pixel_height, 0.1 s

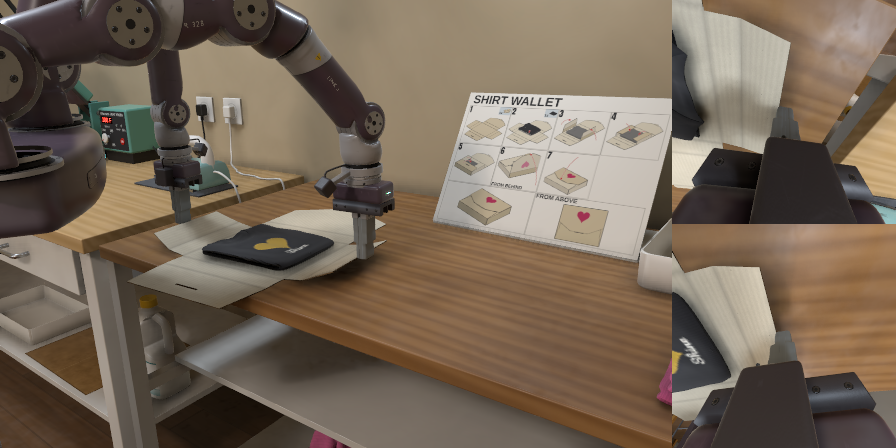R 36 357 996, 1 100 0, 82 -1 -57, 0. L -346 357 1256, 0 100 0, -82 0 57, 0. Base. Camera 397, -1 29 96, 100 4 0

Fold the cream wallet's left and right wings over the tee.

R363250038500500501500 L182217038500500499505 B500500500
